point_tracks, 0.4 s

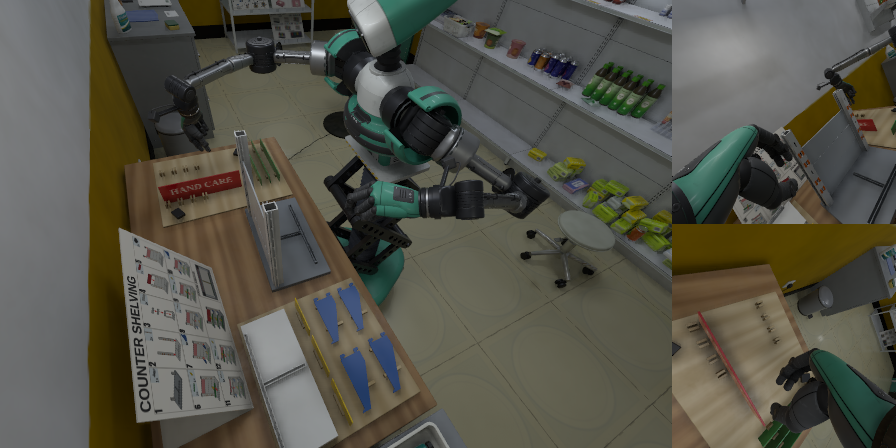R -445 -260 1049, 34 69 63, -67 -30 68, 24, tips 15 27 125, 23 67 125, 6 66 125, -10 40 66, -21 39 60. L 53 -29 679, -56 37 74, 81 43 40, 24, tips 15 -27 124, 24 -66 126, 6 -66 125, -10 -40 66, -22 -39 60. Base. Camera 1582, 9 -66 -75
0: (180.3, 113.8, 0.973)
1: (206.1, 147.1, 1.034)
2: (201.2, 145.5, 1.064)
3: (0.015, 0.027, 0.125)
4: (0.023, 0.067, 0.125)
5: (0.006, 0.066, 0.125)
6: (-0.010, 0.040, 0.066)
7: (-0.021, 0.039, 0.060)
10: (398.2, 184.8, 0.590)
11: (366.8, 214.4, 0.688)
12: (351.2, 205.5, 0.670)
13: (0.015, -0.027, 0.124)
14: (0.024, -0.066, 0.126)
15: (0.006, -0.066, 0.125)
16: (-0.010, -0.040, 0.066)
17: (-0.022, -0.039, 0.060)
base: (0.000, 0.000, 0.000)

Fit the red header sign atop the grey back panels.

0: (183.5, 127.5, 0.953)
1: (198.6, 162.0, 1.035)
2: (195.1, 154.7, 1.059)
3: (0.014, 0.027, 0.124)
6: (-0.010, 0.040, 0.067)
7: (-0.022, 0.039, 0.059)
10: (398.4, 184.6, 0.590)
11: (366.9, 214.1, 0.688)
12: (351.4, 205.3, 0.670)
16: (-0.010, -0.040, 0.065)
17: (-0.021, -0.039, 0.060)
